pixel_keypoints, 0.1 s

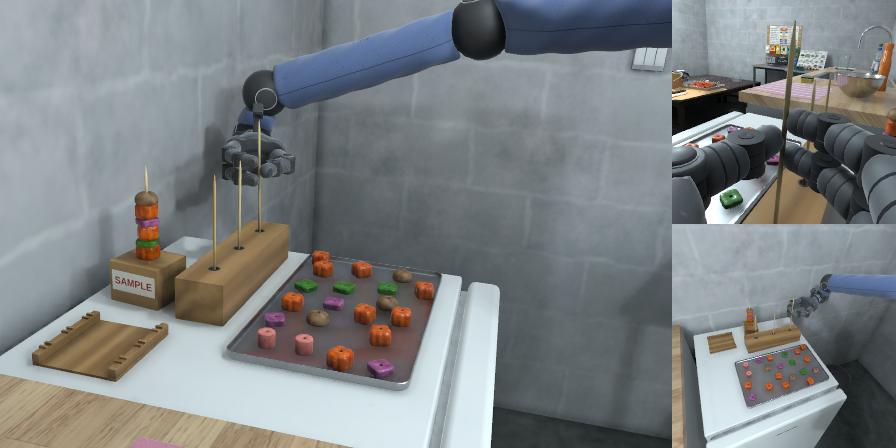R -125 -87 1080, 16 31 -94, -99 -1 -17, 0, tips 0 -12 176, 15 10 177, -15 10 178. Base. Camera 419, 6 -95 -31

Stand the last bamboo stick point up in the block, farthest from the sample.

R420406504t500509496i500493497m500494497 B500500500
